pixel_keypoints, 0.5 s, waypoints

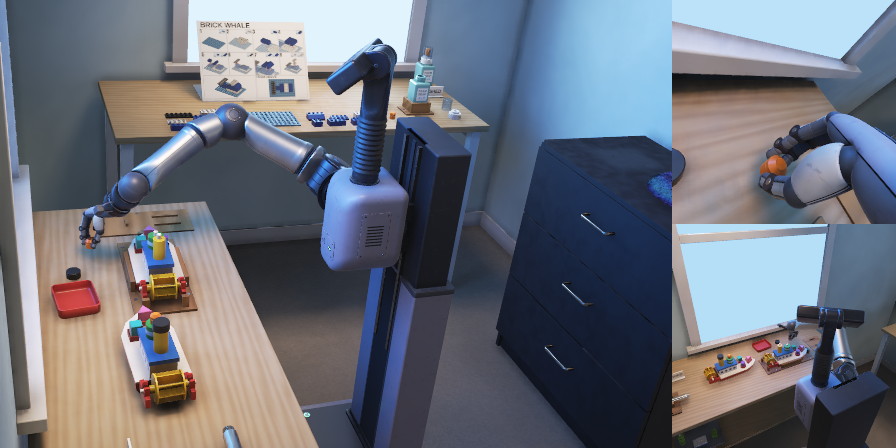R -594 43 1978, -27 93 26, -76 -37 54, 13, tips 13 25 104, 20 50 106, 5 52 105, -8 34 51. Base. Camera 1063, 11 -88 -46

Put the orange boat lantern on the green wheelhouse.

R300421468293495470288490466t502515495i498490497m500492497r500500498 B500500500
